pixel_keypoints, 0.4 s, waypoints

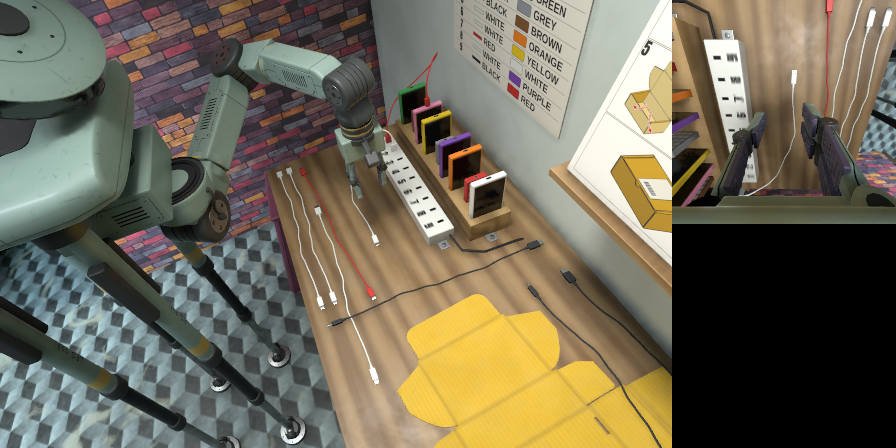R 73 -91 910, 21 62 76, -93 36 -3, 45. Base. Camera 798, -20 -63 -75

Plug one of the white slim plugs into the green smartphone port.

R527445578548491569521505569 B500500500
